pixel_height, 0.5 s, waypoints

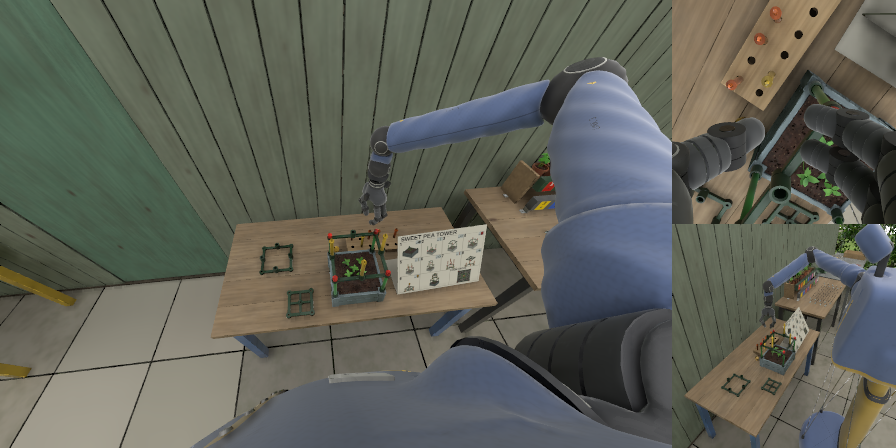R 149 729 671, -1 100 2, 58 2 -82, 29, tips 0 -27 176, 15 25 178, -15 24 178. Base. Camera 1038, 0 76 65, 100 0 0

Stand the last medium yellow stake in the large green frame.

R364224202501441499500t500499500i500499500m500500500 B500500500
